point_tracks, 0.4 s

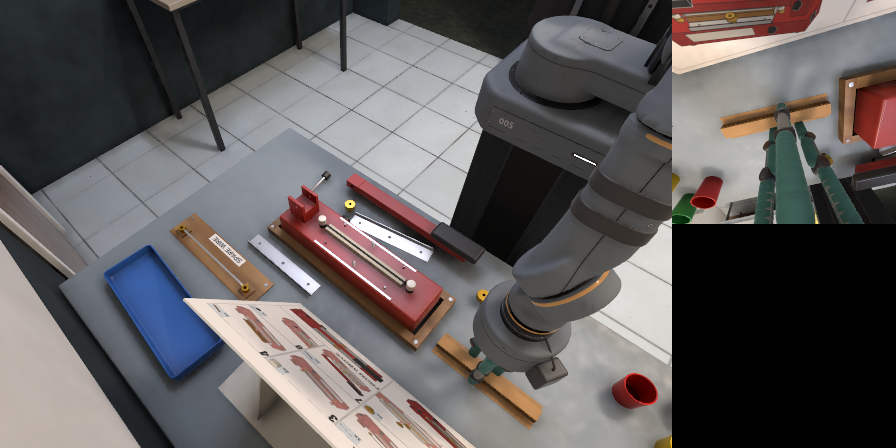R 235 227 627, 3 59 80, -98 -16 15, 34. Base. Camera 665, -3 -59 -80
0: (505.8, 338.0, 0.530)
1: (499.2, 368.4, 0.622)
2: (464.5, 361.2, 0.631)
base: (0.000, 0.000, 0.000)

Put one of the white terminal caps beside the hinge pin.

0: (507.7, 335.3, 0.523)
1: (504.5, 367.0, 0.614)
2: (462.2, 358.3, 0.624)
